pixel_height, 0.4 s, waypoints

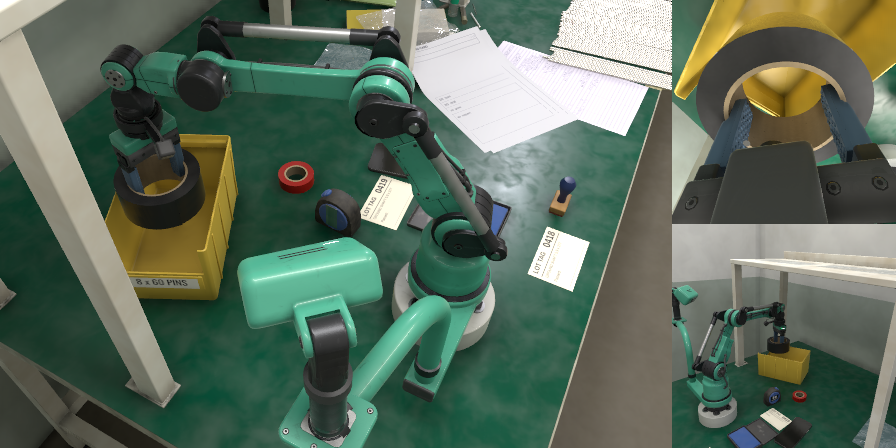R -240 591 587, 0 100 -1, 67 0 74, 55. Camera 766, 0 76 65, 100 0 0

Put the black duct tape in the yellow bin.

R157178171500500500502
